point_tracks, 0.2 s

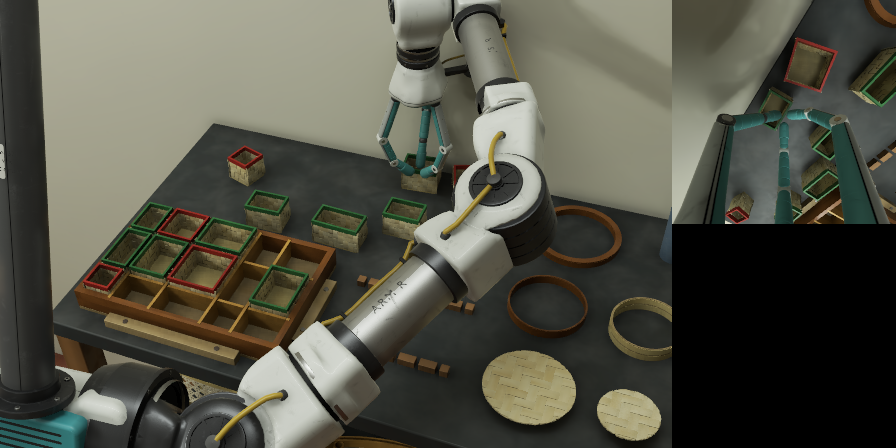R 127 -88 1409, 7 70 71, -30 69 -66, 11, tips 0 -11 199, 10 6 199, -11 6 199. Base. Camera 920, -4 -75 -66
0: (417.3, 104.6, 1.324)
1: (419.8, 159.8, 1.419)
2: (415.1, 172.9, 1.399)
3: (0.000, -0.011, 0.199)
4: (0.010, 0.006, 0.199)
5: (-0.011, 0.006, 0.199)
base: (0.000, 0.000, 0.000)

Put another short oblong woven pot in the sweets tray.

0: (416.8, 109.4, 1.329)
1: (418.8, 165.6, 1.422)
2: (415.3, 175.6, 1.406)
3: (0.000, -0.006, 0.199)
4: (0.006, 0.004, 0.199)
5: (-0.008, 0.004, 0.199)
